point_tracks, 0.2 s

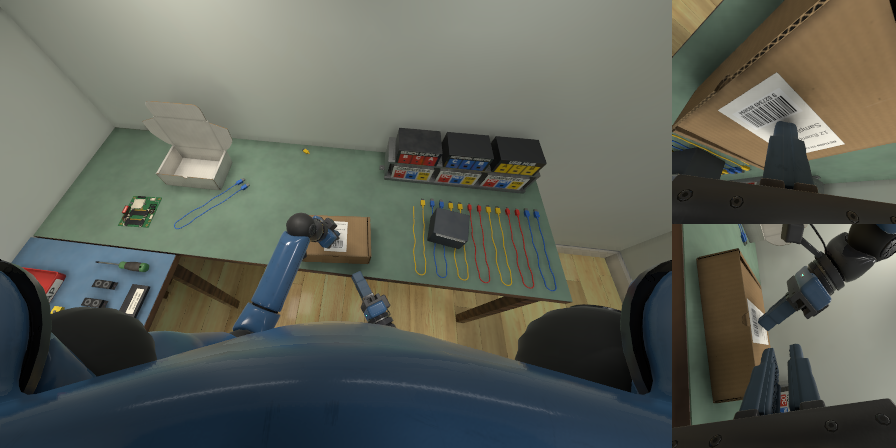R 65 161 767, -42 -80 43, 0 -48 -88, 14. L -4 38 874, 40 13 91, -61 -70 37, 0. Base. Head 0 62. Camera 880, 0 -47 -88
0: (375.9, 314.8, 0.715)
1: (356.1, 278.3, 0.782)
2: (357.0, 275.0, 0.752)
10: (317.9, 230.2, 0.765)
11: (332.2, 231.9, 0.878)
12: (335.7, 236.1, 0.870)
base: (0.000, 0.000, 0.000)
head: (0.000, 1.080)

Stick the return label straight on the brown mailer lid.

0: (375.8, 314.9, 0.715)
1: (356.0, 278.3, 0.782)
2: (356.8, 275.0, 0.752)
10: (317.3, 235.0, 0.751)
11: (331.8, 236.2, 0.864)
12: (335.5, 240.5, 0.856)
